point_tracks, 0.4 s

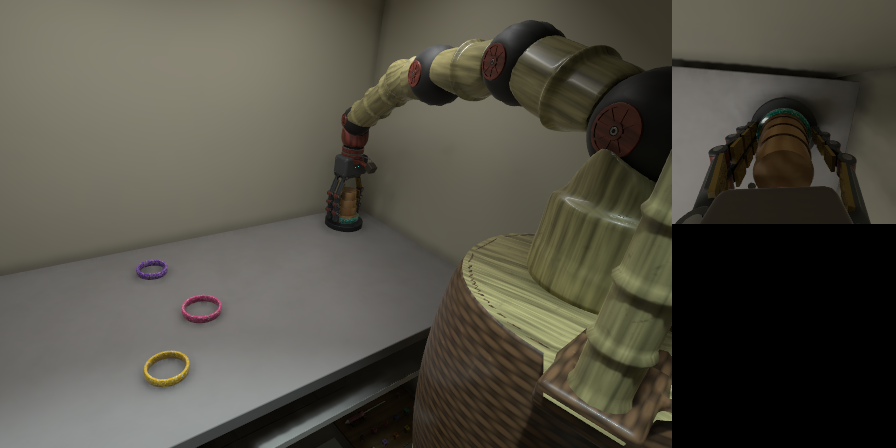R 26 -38 1337, -12 90 43, 72 -22 66, 84. Base. Camera 1432, 11 -90 -43
0: (348.7, 173.2, 1.285)
1: (331.3, 213.9, 1.302)
2: (355.3, 207.0, 1.371)
base: (0.000, 0.000, 0.000)

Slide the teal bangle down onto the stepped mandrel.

0: (348.4, 175.5, 1.288)
1: (331.9, 215.9, 1.307)
2: (354.2, 209.3, 1.371)
